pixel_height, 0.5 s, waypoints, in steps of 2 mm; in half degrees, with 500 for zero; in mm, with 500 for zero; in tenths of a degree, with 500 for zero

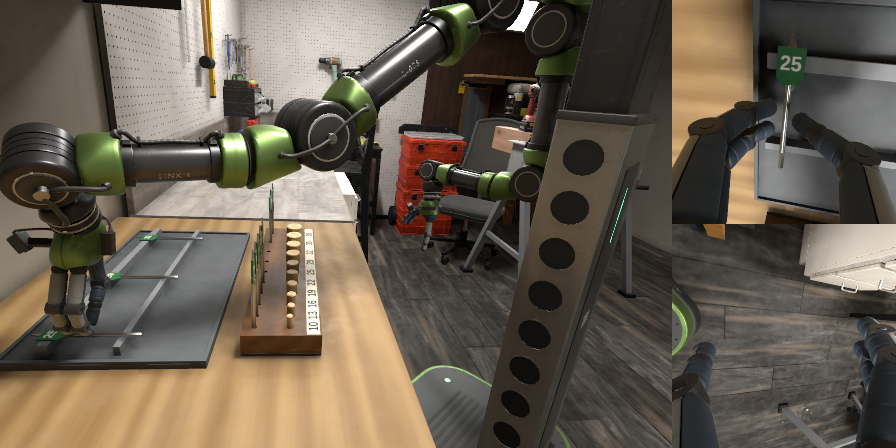R 319 486 1301, -23 93 30, -30 -36 88, 126, tips 0 -75 146, 12 74 147, -12 74 147. L -340 335 467, -3 99 -14, -8 14 99, 14, tips 0 16 145, 12 -15 147, -12 -15 147. Base. Camera 1177, 2 34 94, 100 -6 0

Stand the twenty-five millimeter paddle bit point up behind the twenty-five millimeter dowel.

R414232346500500500500i500500500m500500500 L086329413500499500501i500499500m500500500 B500500500
